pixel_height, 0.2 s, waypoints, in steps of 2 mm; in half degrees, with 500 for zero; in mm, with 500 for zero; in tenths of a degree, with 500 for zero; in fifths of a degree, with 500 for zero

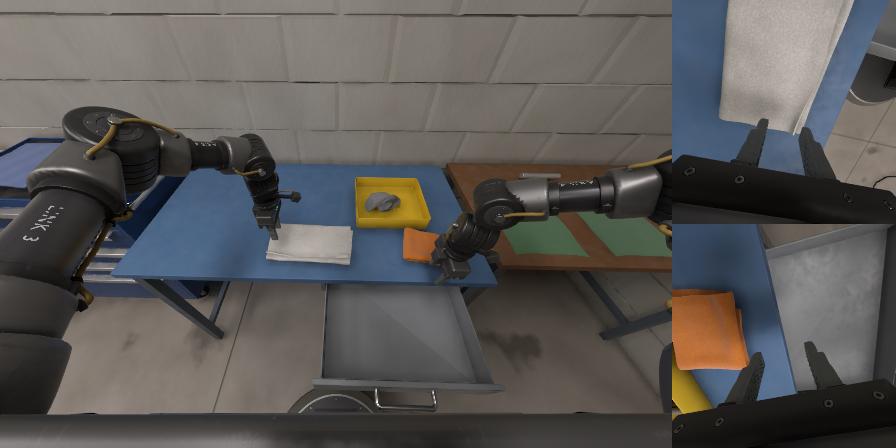R 297 586 339, -4 99 10, -1 10 -100, 52. L -199 566 480, 0 100 -1, -1 -1 -100, 40. Base. Head 0 48. Camera 1515, 0 74 67, 100 0 0

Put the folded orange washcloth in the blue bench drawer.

R437251471494501497500 L275230474500500500500 B500500500
